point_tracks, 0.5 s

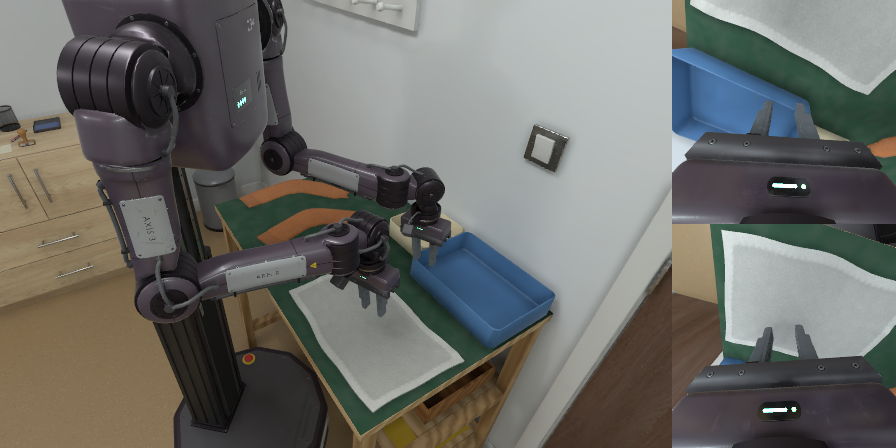R 83 180 879, 11 80 59, -76 -31 57, 32. L 222 84 1006, 11 80 59, -76 -31 57, 32. Base. Camera 803, 1 -79 -61
0: (369.3, 264.5, 0.808)
1: (382.5, 310.2, 0.864)
2: (363.3, 300.2, 0.894)
10: (424.5, 217.6, 0.935)
11: (414.5, 252.7, 1.021)
12: (433.1, 260.2, 0.991)
base: (0.000, 0.000, 0.000)

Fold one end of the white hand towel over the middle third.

0: (368.9, 264.5, 0.808)
1: (382.2, 310.2, 0.864)
2: (363.0, 300.2, 0.893)
10: (424.1, 217.6, 0.935)
11: (414.2, 252.7, 1.020)
12: (432.8, 260.1, 0.990)
base: (0.050, -0.017, -0.242)
